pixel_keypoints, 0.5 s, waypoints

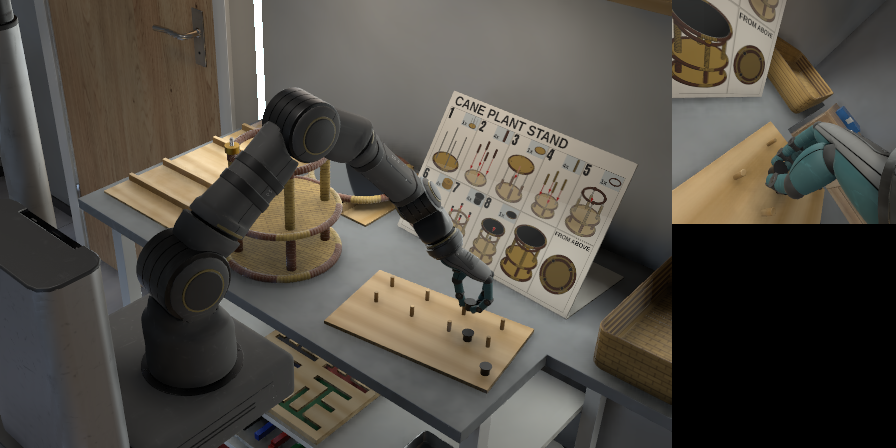R 236 138 1558, 0 84 54, 90 24 -37, 9, tips 12 24 104, 18 47 106, 3 46 105. Base. Camera 1005, 1 -84 -53

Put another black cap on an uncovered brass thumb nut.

R575421494566511492578513497t500505499i499495498m500499499 B500500500
